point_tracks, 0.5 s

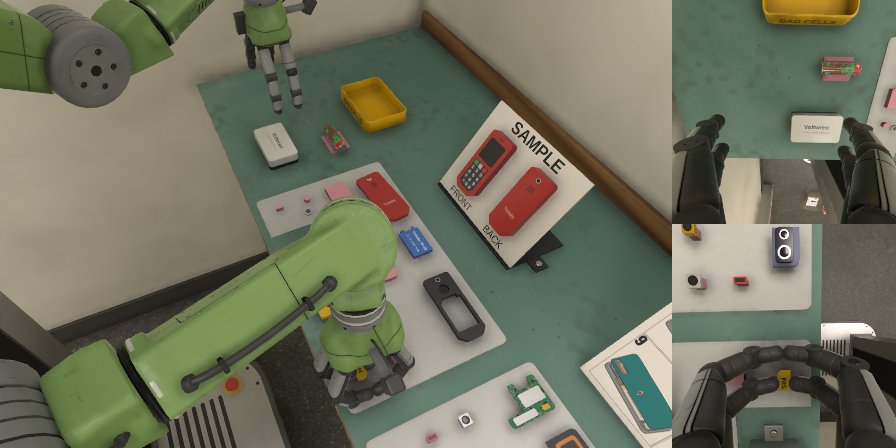R 39 206 595, 10 75 65, -91 33 -24, 0, tips 18 -7 131, 18 7 131, -18 12 131, -18 -13 131. L -114 -261 843, 1 62 79, 41 71 -57, 126, tips 18 74 147, 18 -74 147, -18 -74 147, -18 74 147. Base. Camera 605, -1 -62 -79
0: (359.4, 326.3, 0.516)
1: (372.2, 379.6, 0.597)
2: (358.3, 386.0, 0.592)
3: (0.018, -0.007, 0.131)
4: (0.018, 0.007, 0.131)
5: (-0.018, 0.012, 0.131)
6: (-0.018, -0.013, 0.131)
10: (263.6, 15.8, 0.749)
11: (286.3, 102.3, 0.802)
12: (259.8, 59.1, 0.885)
13: (0.018, 0.074, 0.147)
14: (0.018, -0.074, 0.147)
15: (-0.018, -0.074, 0.147)
16: (-0.018, 0.074, 0.147)
base: (0.000, 0.000, 0.000)

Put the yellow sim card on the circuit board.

0: (341.8, 273.6, 0.539)
1: (356.6, 331.8, 0.620)
2: (343.0, 337.6, 0.615)
3: (0.018, -0.006, 0.129)
4: (0.018, 0.003, 0.129)
5: (-0.018, 0.007, 0.128)
6: (-0.018, -0.008, 0.128)
10: (263.4, 15.7, 0.749)
11: (286.1, 102.2, 0.801)
12: (259.7, 59.1, 0.885)
